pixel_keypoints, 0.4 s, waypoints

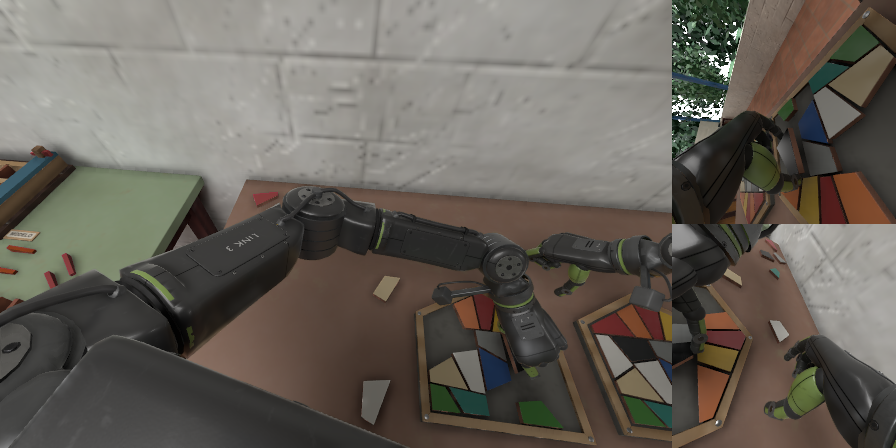R 426 110 579, 0 62 79, -67 -59 46, 49, tips 15 3 125, 15 91 125, 6 44 74, -10 41 66, -21 39 59. L 345 234 517, 45 49 75, -18 -77 61, 39, tips 15 -9 124, 15 -83 126, 7 -45 63, -10 -42 56, -22 -42 51. Base. Camera 605, 0 -62 -79

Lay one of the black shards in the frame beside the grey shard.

R738528500718594497682558502t499500500i500500500m500500500r500500500l500500500 L692680498682681484695719502t500485499i501515499m500500500r500500500l500500500 B500500500
